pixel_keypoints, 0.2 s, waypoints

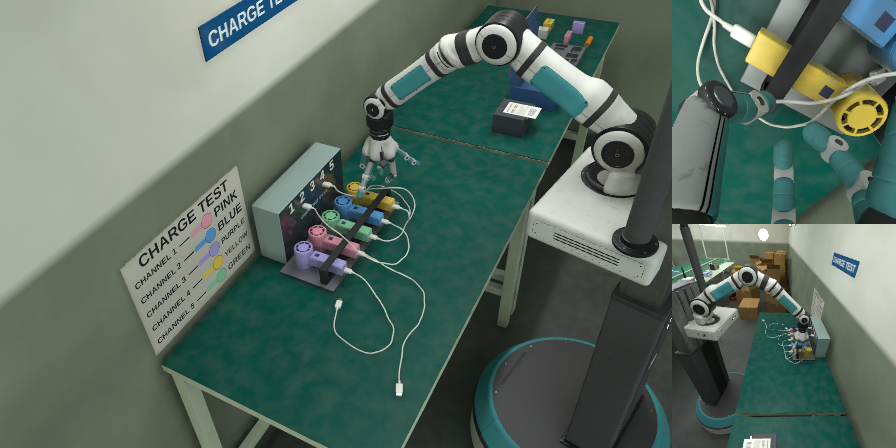R 136 -140 1840, 7 76 65, -61 -49 63, 32, tips 0 -24 147, 113 -37 129, 14 19 147, -15 20 147, -113 -37 129. Base. Camera 1218, -7 -76 -65

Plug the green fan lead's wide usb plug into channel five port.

R542383502546438503539427501t500501500i499500500m499499500r501499500l500500500
